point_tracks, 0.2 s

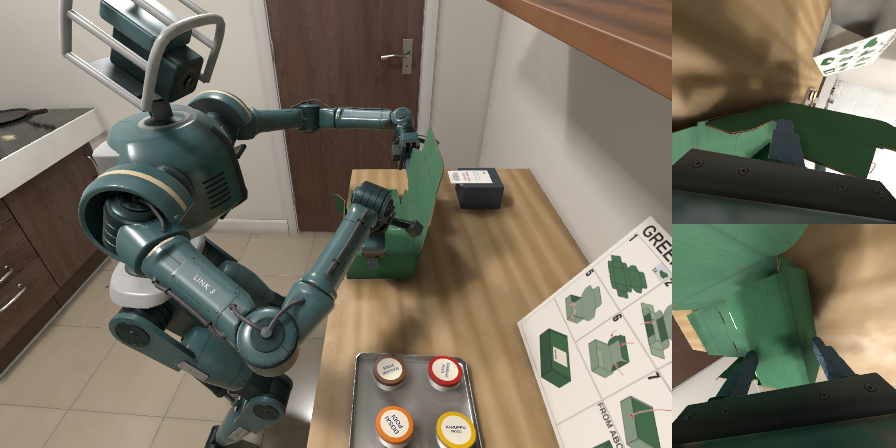R 86 53 893, 10 45 89, -4 89 -45, 76. L 207 -117 1055, 6 89 -45, -4 -45 -89, 0. Base. Camera 1417, -6 -82 -57
0: (371.9, 222.4, 0.786)
1: (372.3, 227.3, 0.914)
2: (372.6, 265.9, 0.871)
10: (405.7, 144.1, 1.109)
11: (412.3, 177.7, 1.046)
12: (411.3, 181.7, 1.064)
base: (0.000, 0.000, 0.000)

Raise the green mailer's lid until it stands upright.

0: (372.6, 220.2, 0.795)
1: (372.5, 228.6, 0.922)
2: (373.1, 265.9, 0.874)
10: (404.9, 146.8, 1.116)
11: (411.8, 180.5, 1.054)
12: (410.7, 184.4, 1.072)
